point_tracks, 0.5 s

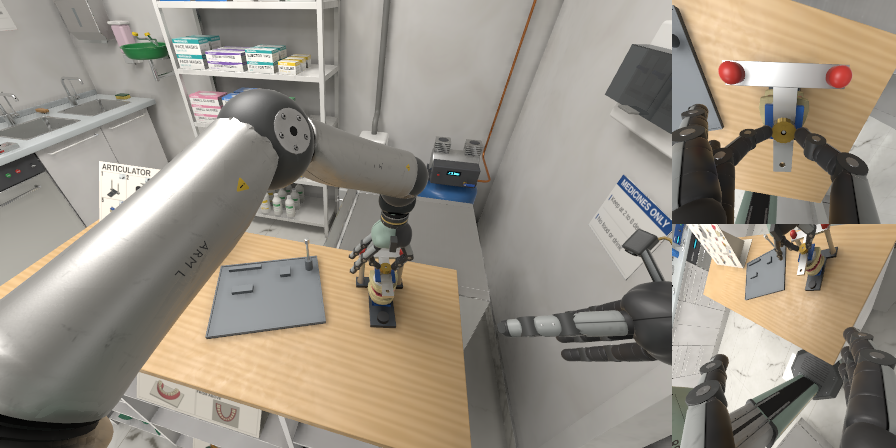R 261 135 360, -57 36 74, 82 26 51, 126, tips 0 -75 145, 23 74 147, 0 74 147, -23 74 147. L 128 103 734, 0 76 65, 100 5 -7, 24, tips 0 21 144, 23 -88 141, 0 -21 146, -23 -83 143. Base. Camera 696, 0 -78 -62
0: (685.0, 320.4, 0.272)
1: (514.6, 326.8, 0.323)
2: (568.4, 335.5, 0.397)
3: (0.000, -0.075, 0.145)
4: (0.023, 0.074, 0.147)
5: (0.000, 0.074, 0.147)
6: (-0.023, 0.074, 0.147)
10: (391.3, 228.4, 0.655)
11: (394.3, 264.1, 0.732)
12: (376.6, 263.0, 0.735)
13: (0.000, 0.021, 0.144)
14: (0.023, -0.088, 0.141)
15: (0.000, -0.021, 0.146)
16: (-0.023, -0.083, 0.143)
base: (0.000, 0.000, 0.000)

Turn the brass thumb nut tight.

0: (685.2, 320.6, 0.272)
1: (514.5, 327.1, 0.323)
2: (568.5, 335.7, 0.397)
10: (391.7, 227.6, 0.661)
11: (395.9, 260.9, 0.745)
12: (375.5, 267.8, 0.726)
13: (0.000, 0.029, 0.144)
14: (0.023, -0.096, 0.134)
15: (0.000, -0.029, 0.146)
16: (-0.023, -0.097, 0.134)
